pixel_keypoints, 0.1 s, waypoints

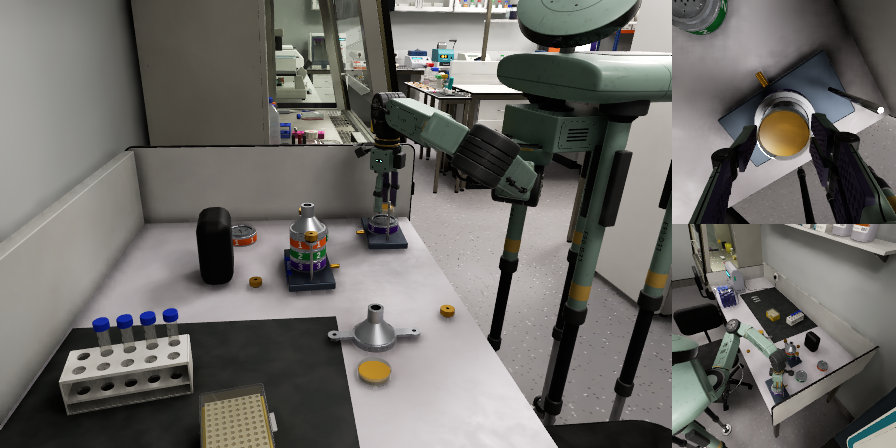R 125 -57 1242, -2 93 38, 50 -32 81, 54. Base. Camera 1312, 1 -93 -38

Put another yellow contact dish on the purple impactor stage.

R549414509541486512552475506 B501501500
